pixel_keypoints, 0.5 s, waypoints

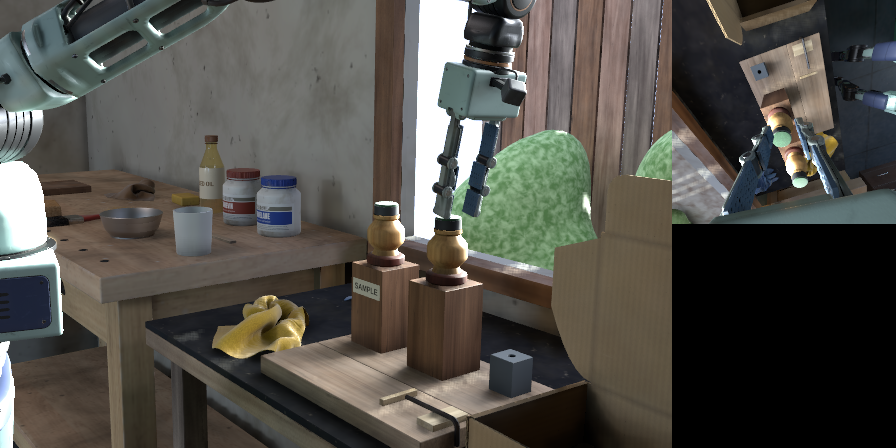R 168 -32 1115, -15 94 32, -84 5 -55, 40. Base. Camera 1260, 1 -98 -19

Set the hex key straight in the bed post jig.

R654440464633574441616571453 B500500500
